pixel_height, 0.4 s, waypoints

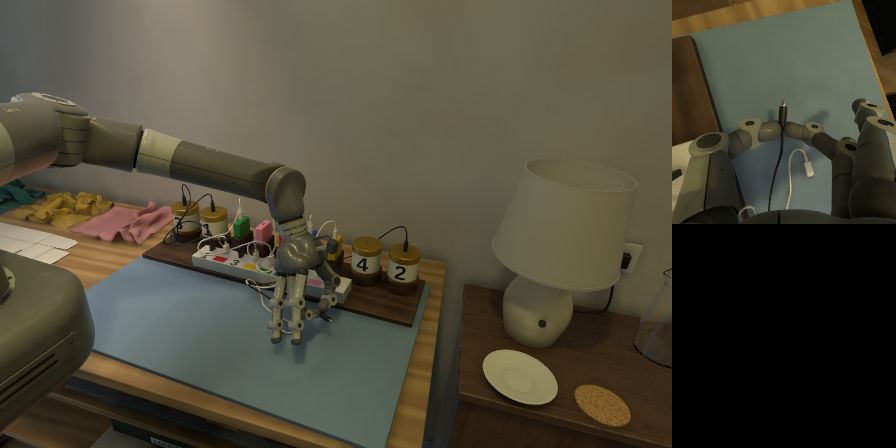R -15 558 692, 31 88 -35, -64 -7 -76, 3, tips 0 -16 158, 30 97 176, 0 10 161, -30 98 176. Base. Camera 627, 2 45 89, 100 -4 0

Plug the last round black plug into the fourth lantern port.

R311257191509492513497t500506496m500491495r500500500 B500500500
